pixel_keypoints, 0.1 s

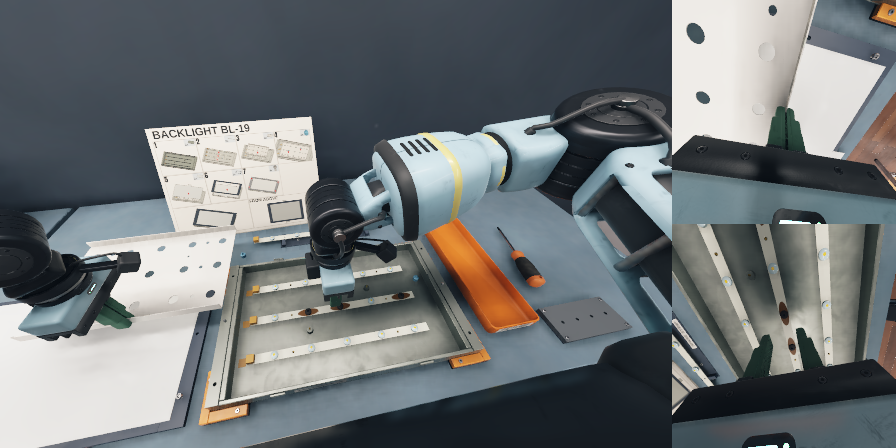R -5 132 443, -1 70 71, 17 70 -69, 34. L -384 173 404, 0 70 71, 18 70 -69, 1. Base. Head -10 45. Camera 492, 0 -71 -70

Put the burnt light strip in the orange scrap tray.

R497543501494580500499617501 L231591499286648505289635495 B500500500
